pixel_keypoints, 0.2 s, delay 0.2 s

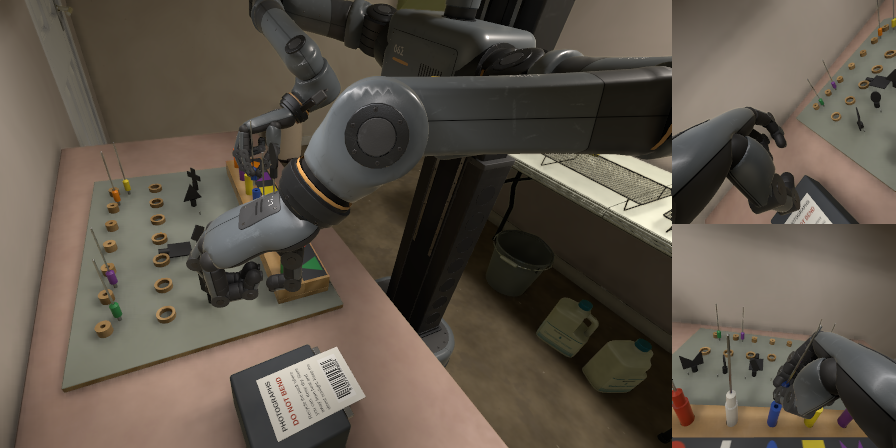R -164 -109 694, -17 97 17, -97 -13 -20, 0, tips 17 39 122, 24 52 123, 6 57 124, -14 43 56. L -94 72 372, -10 79 60, 98 -2 19, 20, tips 17 -21 108, 26 -72 109, 6 -44 74, -13 -40 66. Base. Camera 1315, 10 -79 -60

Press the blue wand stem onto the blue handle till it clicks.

R432332475425423500415419499t501521492i499491496m500484491r500500500 L407460499434596500393599498t500501501i500500499m500500500r500500500
